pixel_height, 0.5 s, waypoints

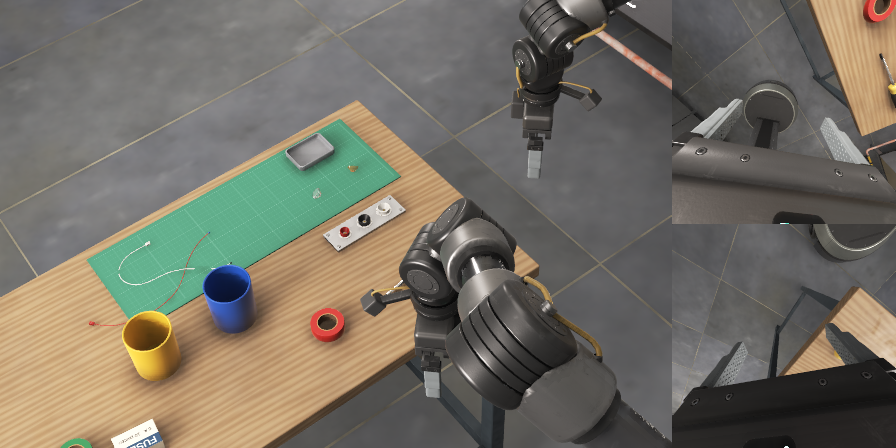R 220 1355 1298, 0 100 0, -18 0 -98, 110. L 26 1269 831, 0 100 0, 18 0 98, 110. Camera 1479, -7 76 65, 100 9 0

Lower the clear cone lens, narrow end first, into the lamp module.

R509144127503451547493 L438352210
